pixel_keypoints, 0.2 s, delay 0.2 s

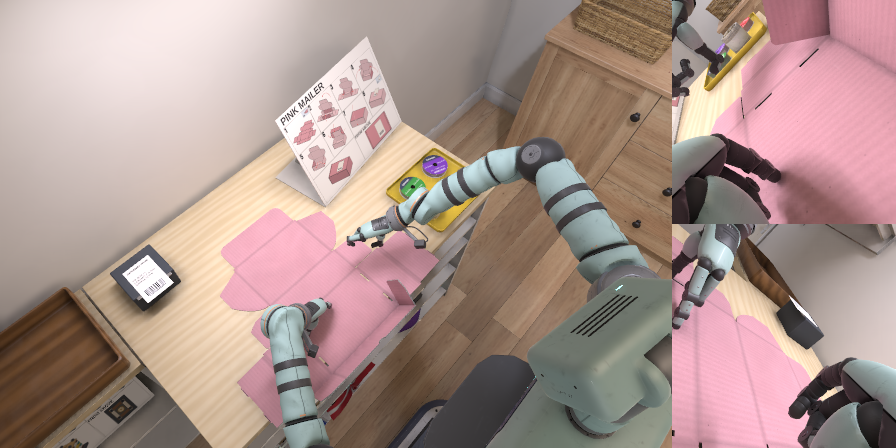R 68 59 1229, -28 55 79, -95 -5 -30, 29, tips 13 11 91, 13 68 91, 5 37 62. L -44 243 1177, 2 53 84, -56 71 -43, 61, tips 13 12 102, 13 -87 104, 6 -36 63. Base. Camera 1131, -2 -54 -84

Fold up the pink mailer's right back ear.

R533488558530525554511528552t500500500i500499500m500500499 L479618508474662510489631505t500494502i502513503m500500500 B500500500
